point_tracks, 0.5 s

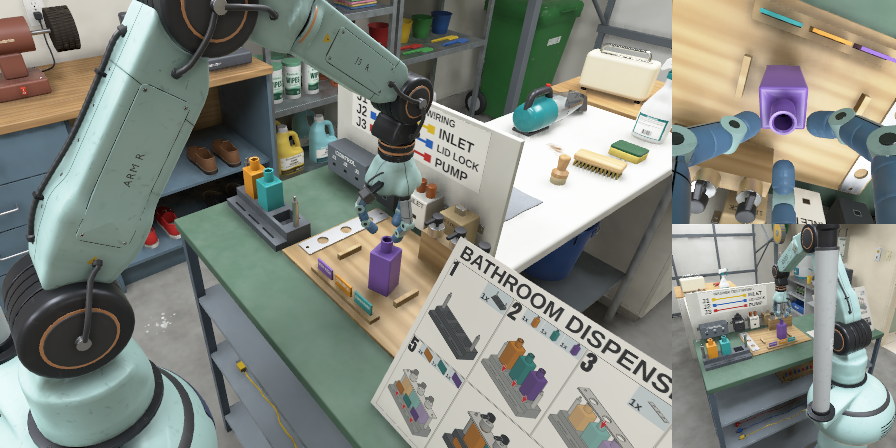R 97 6 885, -1 81 59, -43 -53 73, 39, tips 0 -27 146, 24 13 146, -24 14 146. Base. Camera 679, 1 -81 -59
0: (393.1, 168.8, 0.814)
1: (396.2, 235.0, 0.863)
2: (379.8, 217.7, 0.906)
3: (0.000, -0.027, 0.146)
4: (0.024, 0.013, 0.146)
5: (-0.024, 0.014, 0.146)
base: (0.000, 0.000, 0.000)

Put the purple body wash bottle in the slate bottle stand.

0: (391.6, 184.7, 0.831)
1: (394.5, 248.8, 0.880)
2: (378.9, 231.1, 0.923)
5: (-0.024, 0.013, 0.146)
